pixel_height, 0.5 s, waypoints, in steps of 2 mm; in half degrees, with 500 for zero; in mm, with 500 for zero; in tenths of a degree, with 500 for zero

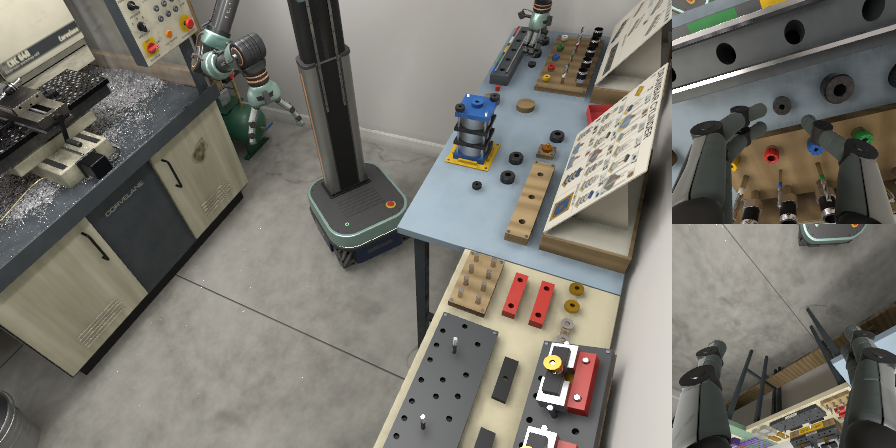R -291 768 1077, 7 99 -10, 91 -2 42, 126, tips 0 -75 146, 12 74 147, -12 74 147. L 612 956 1640, 0 100 0, 73 0 68, 38, tips 0 28 145, 12 -27 147, -12 -27 147. Base. Camera 1866, -11 74 66, 99 15 0

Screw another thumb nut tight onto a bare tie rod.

R275128549 L531061429500506500499t500500500i500500500m500500500 B500500500
